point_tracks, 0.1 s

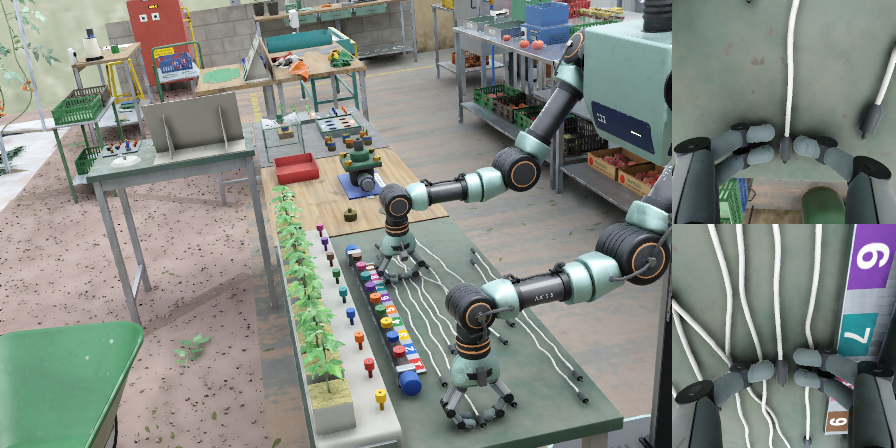R 171 148 1737, 11 87 47, -98 17 -10, 18, tips 0 -18 129, 12 17 130, -12 17 131. L 262 364 1214, 13 94 31, 98 -17 10, 18, tips 0 18 129, 12 -17 130, -12 -17 130. Base. Camera 843, -12 -91 -40
0: (397.0, 239.8, 1.681)
1: (406.9, 277.9, 1.739)
2: (392.9, 280.5, 1.735)
3: (0.000, -0.018, 0.129)
4: (0.012, 0.017, 0.130)
5: (-0.012, 0.017, 0.131)
10: (473.6, 364.2, 1.176)
11: (487.7, 419.2, 1.216)
12: (468.0, 423.3, 1.212)
13: (0.000, 0.018, 0.129)
14: (0.012, -0.017, 0.130)
15: (-0.012, -0.017, 0.130)
base: (0.000, 0.000, 0.000)

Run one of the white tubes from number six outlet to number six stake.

0: (397.1, 240.6, 1.682)
1: (405.4, 278.9, 1.740)
2: (394.8, 280.9, 1.737)
3: (0.000, -0.013, 0.129)
4: (0.012, 0.013, 0.130)
5: (-0.012, 0.013, 0.131)
10: (473.8, 364.9, 1.177)
11: (486.2, 420.3, 1.216)
12: (470.3, 423.6, 1.213)
13: (0.000, 0.014, 0.129)
14: (0.012, -0.014, 0.131)
15: (-0.012, -0.014, 0.130)
